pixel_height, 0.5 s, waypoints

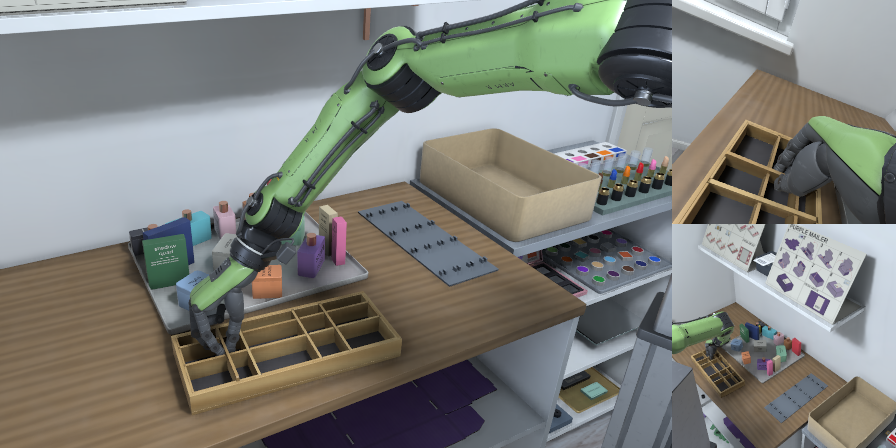R -161 624 741, 10 98 -18, -95 4 -29, 1, tips 13 38 125, 22 53 125, 4 55 126, -10 40 66. Base. Camera 662, 1 48 88, 100 -2 0

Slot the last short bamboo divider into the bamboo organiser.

R223348033500500500499t502503496i497504500m501499497r500500500 B500500500
